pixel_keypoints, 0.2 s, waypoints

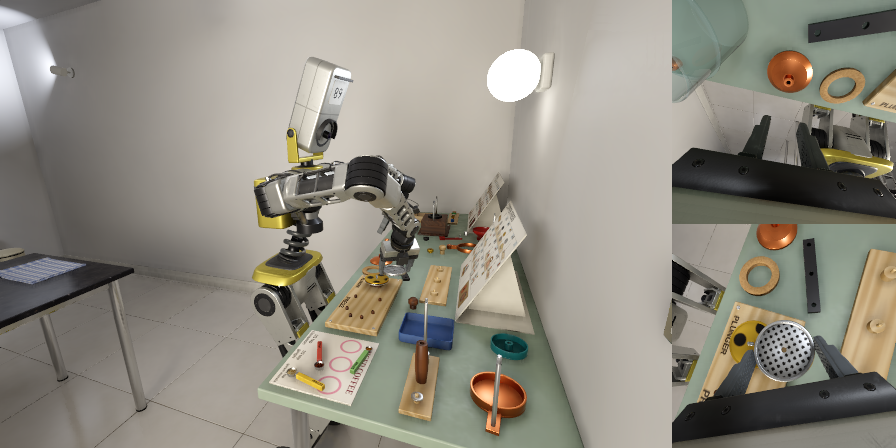R 194 149 1097, -3 71 70, 99 -8 12, 80. L 186 21 1344, -38 84 40, -38 25 -89, 37. Base. Camera 1314, -5 -97 -26

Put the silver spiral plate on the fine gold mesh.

R556531506538568505564563505 B500500500
